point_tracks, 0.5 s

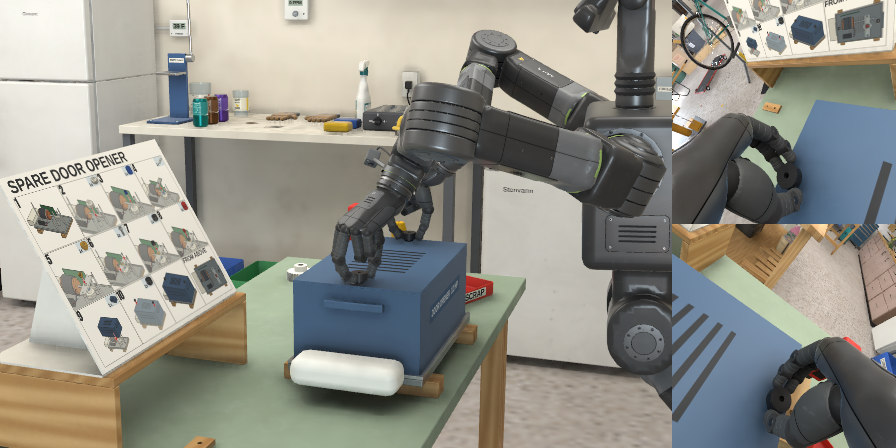R 139 16 1878, 0 98 22, -92 -8 38, 25, tips 17 26 124, 24 66 125, 6 68 125, -10 43 56, -22 42 51. L 37 78 1602, 0 98 22, 84 -12 54, 25, tips 15 -25 124, 25 -67 126, 6 -64 125, -10 -42 56, -22 -42 51. Base. Camera 630, 0 -98 -22
0: (409.0, 168.9, 1.851)
1: (419.5, 232.5, 1.869)
2: (396.8, 230.4, 1.886)
3: (0.017, 0.026, 0.124)
4: (0.024, 0.066, 0.125)
5: (0.006, 0.068, 0.125)
6: (-0.010, 0.043, 0.056)
7: (-0.022, 0.042, 0.051)
10: (358.2, 198.6, 1.575)
11: (369.4, 269.3, 1.614)
12: (346.5, 273.5, 1.590)
13: (0.015, -0.025, 0.124)
14: (0.025, -0.067, 0.126)
15: (0.006, -0.064, 0.125)
16: (-0.010, -0.042, 0.056)
17: (-0.022, -0.042, 0.051)
base: (0.000, 0.000, 0.000)

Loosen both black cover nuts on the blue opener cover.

0: (408.7, 168.9, 1.853)
1: (420.0, 233.4, 1.863)
2: (396.0, 229.4, 1.896)
3: (0.015, 0.022, 0.124)
4: (0.024, 0.071, 0.125)
5: (0.006, 0.071, 0.125)
6: (-0.010, 0.039, 0.064)
7: (-0.021, 0.040, 0.057)
10: (357.6, 198.5, 1.577)
11: (373.5, 269.7, 1.612)
12: (341.5, 272.6, 1.595)
13: (0.015, -0.022, 0.124)
14: (0.024, -0.072, 0.126)
15: (0.006, -0.072, 0.125)
16: (-0.010, -0.040, 0.063)
17: (-0.022, -0.040, 0.057)
